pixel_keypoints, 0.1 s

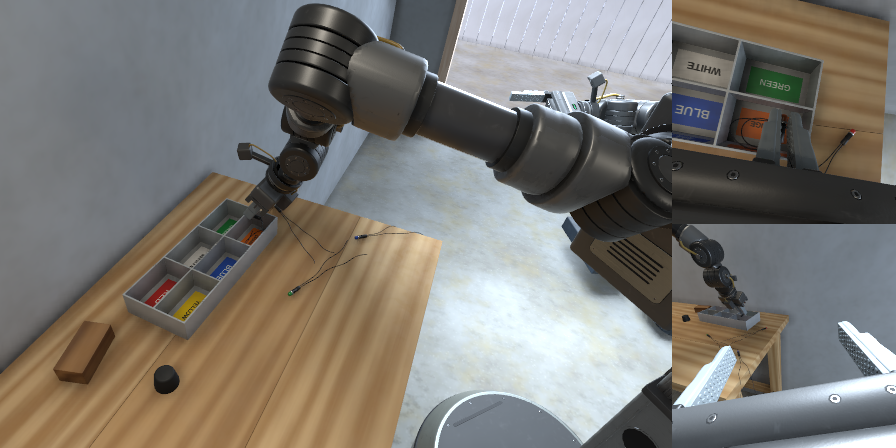R 408 -243 973, -100 -4 0, 3 -81 59, 110. L -173 -28 914, -57 45 69, 40 -58 71, 8. Camera 673, 10 -75 -66

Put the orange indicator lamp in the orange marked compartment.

R737338500 L444440509419481506413489511
